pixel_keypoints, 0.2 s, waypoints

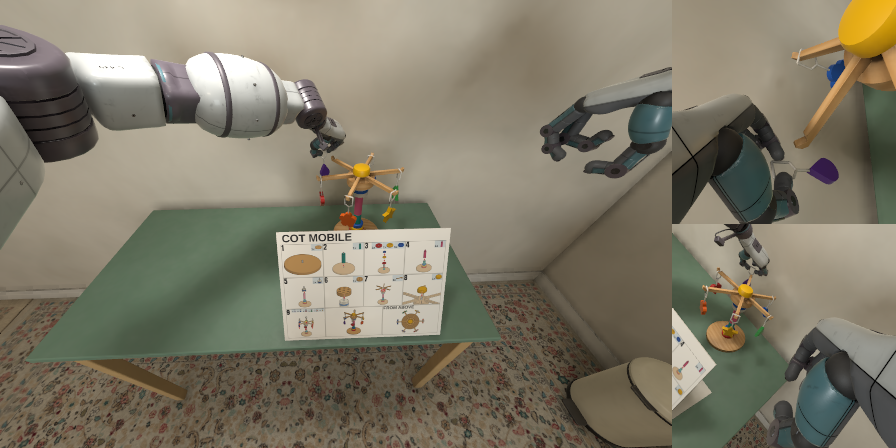R 420 -103 398, 0 73 69, -43 -62 66, 17, tips 24 32 133, 26 84 135, 9 54 93. L -46 -254 798, -33 32 88, -77 45 -45, 8, tips 24 -38 133, 26 -78 135, 9 -54 85. Base. Head -2 43. Camera 644, 0 -73 -69

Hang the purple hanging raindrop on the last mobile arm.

R795297499746420495720404504t500500500i500500500m500500500 L499358502486394506489391499t500498499i500501500m500500501 B500500500
